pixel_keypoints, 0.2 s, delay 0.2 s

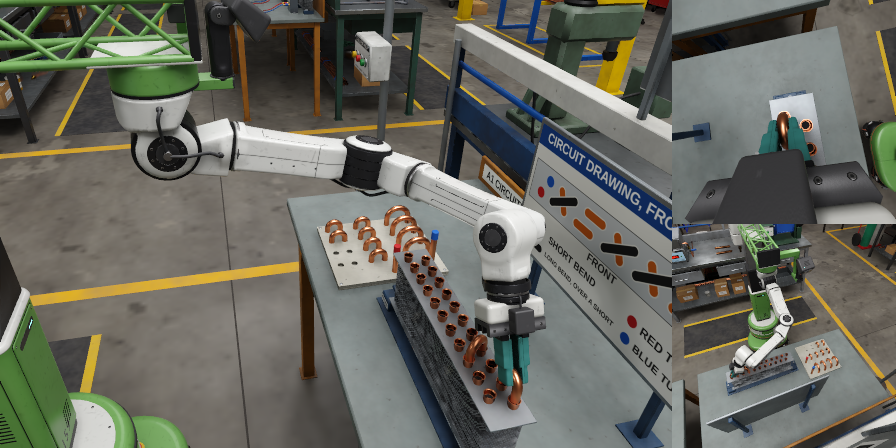R 280 238 823, 9 99 8, -97 11 -20, 15. Base. Camera 856, 2 -84 -55

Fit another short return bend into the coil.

R669621508678729506668732510 B500500500
